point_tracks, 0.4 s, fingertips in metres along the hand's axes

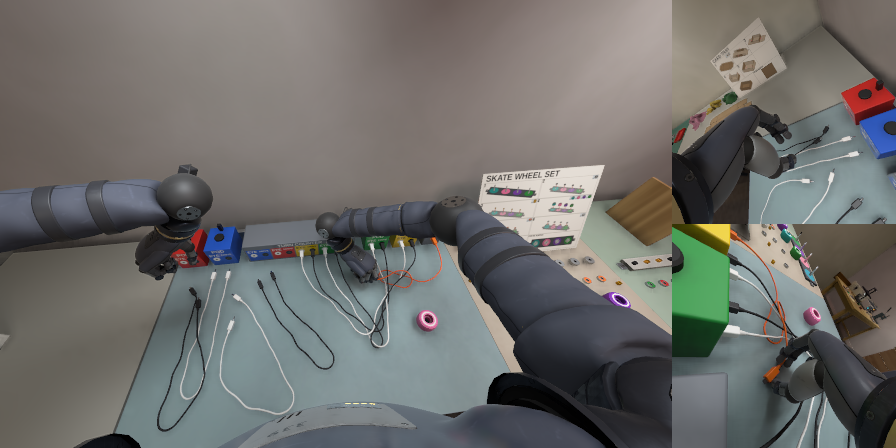R 84 163 726, 2 70 71, 89 31 -33, 26, tips 15 26 124, 24 66 125, 6 67 126, -10 41 64, -22 40 58. L -342 87 497, -1 60 80, 96 -22 18, 24, tips 15 -27 124, 23 -66 125, 6 -67 125, -10 -40 66, -21 -39 60. Base. Head -7 50. Camera 681, 0 -64 -77
0: (363.6, 250.6, 0.641)
1: (354.5, 270.8, 0.733)
2: (367.6, 276.1, 0.718)
3 thumb: (0.015, 0.026, 0.124)
4 index: (0.024, 0.066, 0.125)
5 middle: (0.006, 0.067, 0.126)
6 ring: (-0.010, 0.041, 0.064)
7 little: (-0.022, 0.040, 0.058)
10: (144.9, 231.1, 0.402)
11: (191.5, 259.6, 0.501)
12: (169.9, 264.7, 0.493)
13 thumb: (0.015, -0.027, 0.124)
14 index: (0.023, -0.066, 0.125)
15 middle: (0.006, -0.067, 0.125)
16 ring: (-0.010, -0.040, 0.066)
17 little: (-0.021, -0.039, 0.060)
base: (0.000, 0.000, 0.000)
head: (-0.121, 0.871)

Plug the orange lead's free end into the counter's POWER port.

0: (364.6, 253.2, 0.611)
1: (354.6, 272.3, 0.707)
2: (368.7, 275.9, 0.698)
3 thumb: (0.015, 0.027, 0.124)
5 middle: (0.006, 0.067, 0.125)
6 ring: (-0.010, 0.041, 0.065)
7 little: (-0.021, 0.040, 0.059)
10: (145.0, 231.2, 0.401)
11: (191.7, 259.7, 0.501)
12: (169.9, 264.8, 0.493)
14 index: (0.024, -0.067, 0.125)
17 little: (-0.021, -0.038, 0.060)
